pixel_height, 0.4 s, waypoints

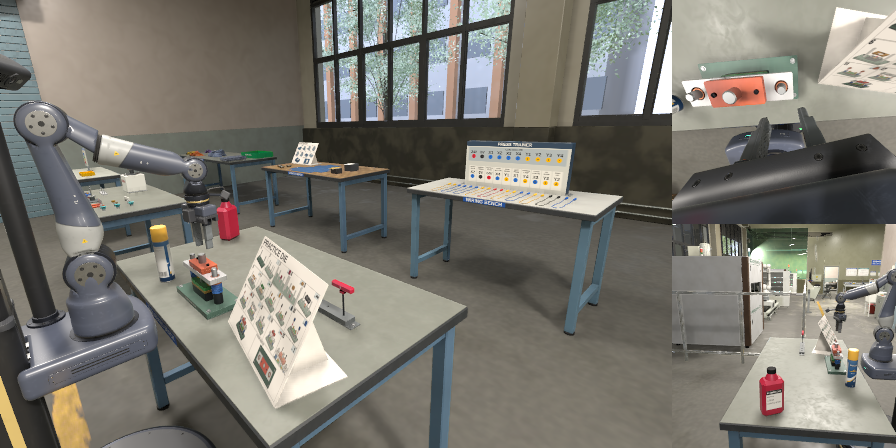R -413 351 1024, 0 100 0, 81 0 -59, 40. Base. Camera 580, -1 29 96, 100 4 0

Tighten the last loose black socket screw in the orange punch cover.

R203241239500500500530 B500500500
